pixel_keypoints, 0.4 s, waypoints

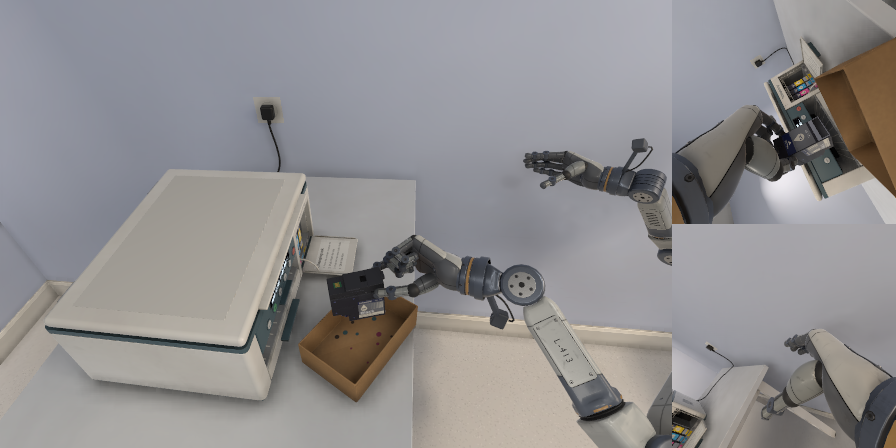R 495 -132 988, -97 16 20, 4 -67 74, 96, tips 15 -12 123, 21 106 124, 4 106 125, -13 107 122, -28 104 102. L 70 97 675, -94 33 4, 19 64 -75, 18, tips 16 -25 124, 15 -70 125, 7 -45 63, -10 -42 56, -22 -42 51. Camera 1448, -7 -75 -65

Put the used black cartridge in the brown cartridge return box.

R752405500 L607572528542613536539598518t503466486i506537484m500501501r500500500l501501500
